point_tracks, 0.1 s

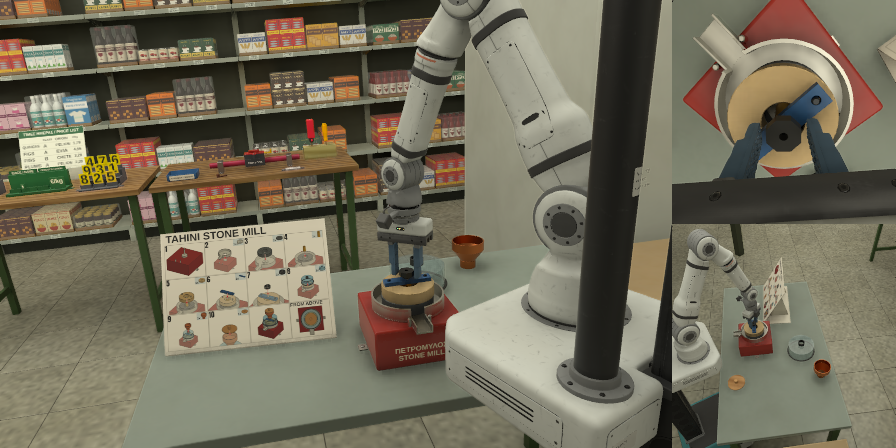R 156 103 1119, 8 94 32, -87 -9 49, 42. Base. Camera 648, -8 -94 -32
0: (403.4, 218.2, 1.081)
1: (418.6, 271.4, 1.104)
2: (392.4, 267.6, 1.134)
base: (0.000, 0.000, 0.000)

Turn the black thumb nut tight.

0: (403.3, 218.3, 1.081)
1: (419.4, 268.8, 1.117)
2: (391.2, 270.4, 1.121)
